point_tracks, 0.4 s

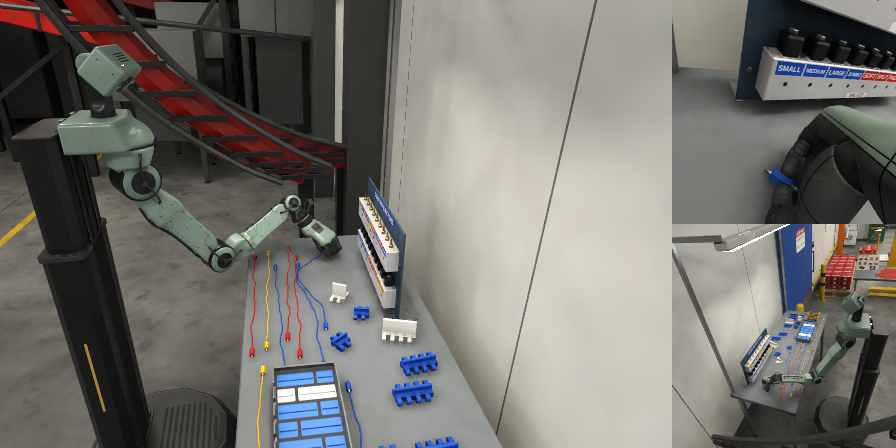R -27 118 1830, 16 77 62, 82 25 -52, 4, tips 22 38 129, 24 70 131, 8 52 89, -13 48 79. Base. Camera 885, 1 -90 -43
0: (323.2, 229.6, 1.755)
1: (326.0, 251.1, 1.836)
2: (330.8, 252.7, 1.823)
3: (0.022, 0.038, 0.129)
4: (0.024, 0.070, 0.131)
5: (0.008, 0.052, 0.089)
6: (-0.013, 0.048, 0.079)
base: (0.000, 0.000, 0.000)

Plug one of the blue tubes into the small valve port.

0: (323.7, 219.6, 1.730)
1: (327.5, 241.3, 1.812)
2: (331.1, 243.0, 1.801)
3: (0.022, 0.043, 0.127)
4: (0.025, 0.064, 0.128)
5: (0.008, 0.053, 0.084)
6: (-0.013, 0.049, 0.074)
